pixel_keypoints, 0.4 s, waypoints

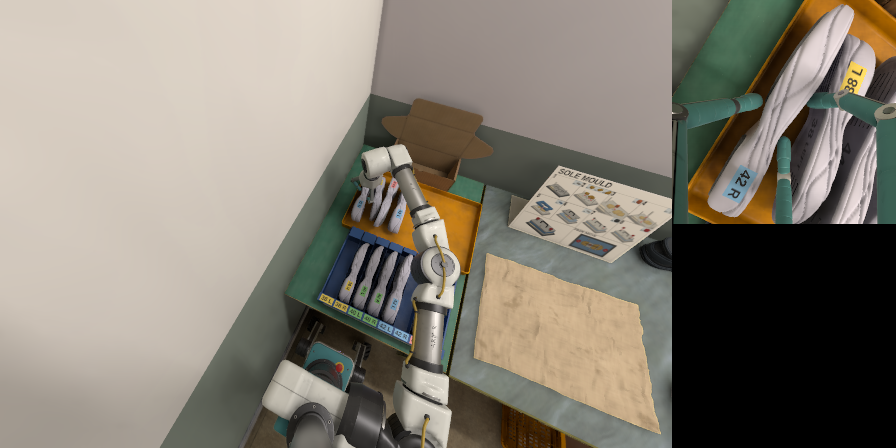R 137 -145 991, 5 17 98, 94 33 -10, 52, tips 0 -32 199, 28 16 199, -28 16 199. Base. Camera 904, 0 -44 -90

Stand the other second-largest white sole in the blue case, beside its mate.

R531436503524447501534453504t500515497i484491497m516491496 B500500500
